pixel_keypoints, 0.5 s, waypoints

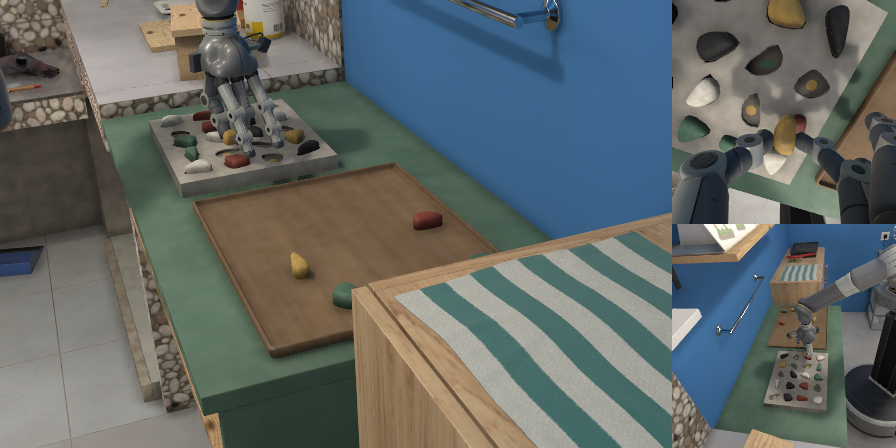R -189 -170 1561, 5 90 44, 64 31 -70, 21, tips 0 -23 176, 30 99 175, 0 21 178, -30 99 175. Base. Camera 628, -5 -89 -45

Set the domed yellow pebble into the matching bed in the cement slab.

R379266532383357528390362535t500507498i500500500m500489496r500500500 B500500500
